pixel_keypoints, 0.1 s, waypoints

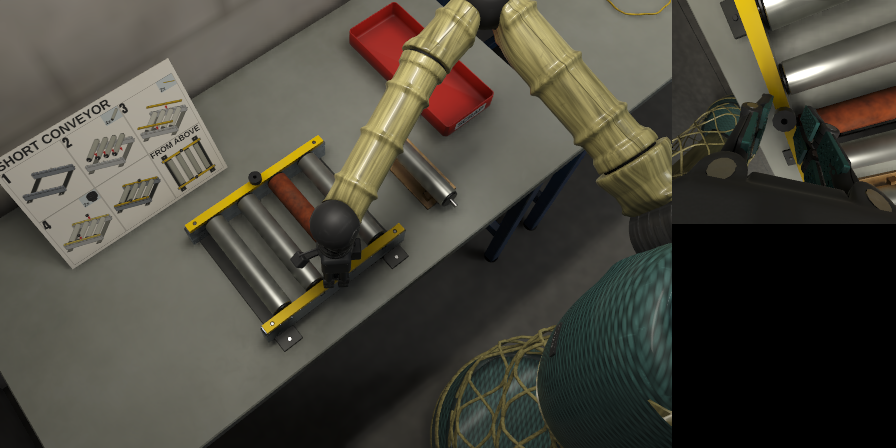R -1 96 1338, 0 41 91, -6 -91 41, 39. Base. Camera 1371, -1 -41 -91

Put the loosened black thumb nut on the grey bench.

R499534501496587501501548501 B500500500
